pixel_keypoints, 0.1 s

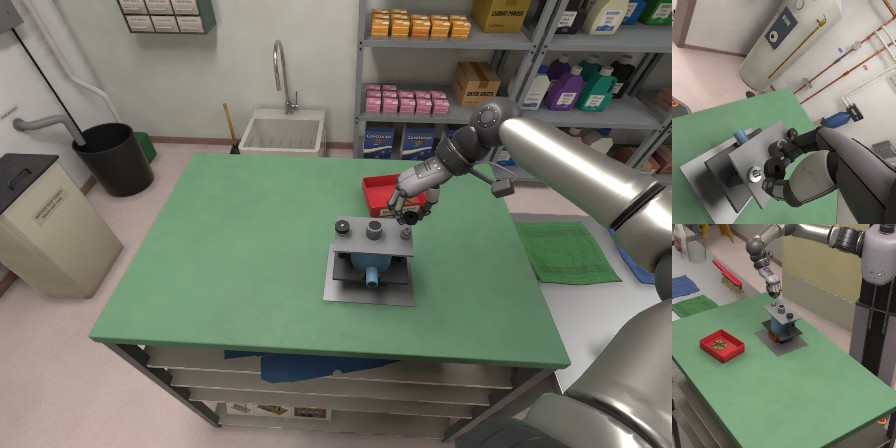R 133 -14 591, 0 67 75, -100 6 -6, 20, tips 13 21 104, 20 55 105, 6 53 105, -8 36 47. Base. Head -22 48. Camera 620, 0 -67 -74

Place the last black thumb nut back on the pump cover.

R585413510578491507565491509t501512497i499495498m499494498r500500501 B500500500
